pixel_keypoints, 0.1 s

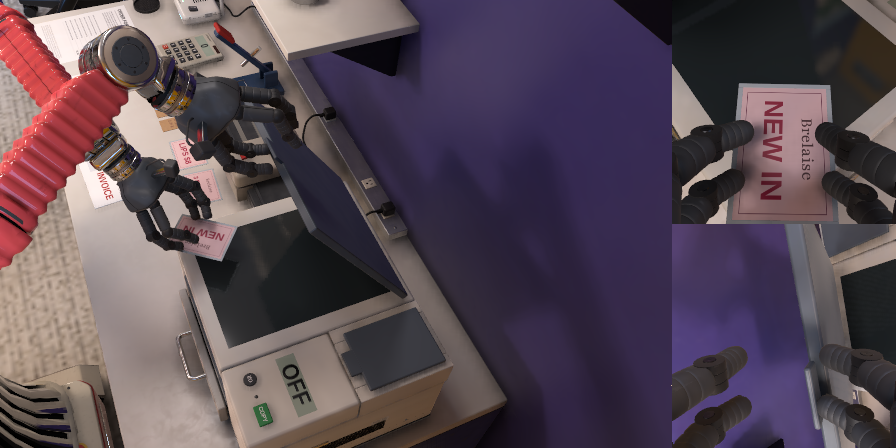R -82 -110 875, 72 33 61, -68 52 52, 45, tips 18 -30 147, 18 30 147, -18 29 146, -18 -30 147. L -250 4 1093, 55 62 55, -27 76 -59, 38, tips 18 27 147, 18 -27 146, -18 -34 148, -18 34 148. Camera 1191, 5 -61 -79

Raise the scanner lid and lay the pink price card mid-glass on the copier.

R367323500454361501427399499i500500499m500495499r500500499 L337449504382534502394492505t500500500i500500500m500543483r500458483
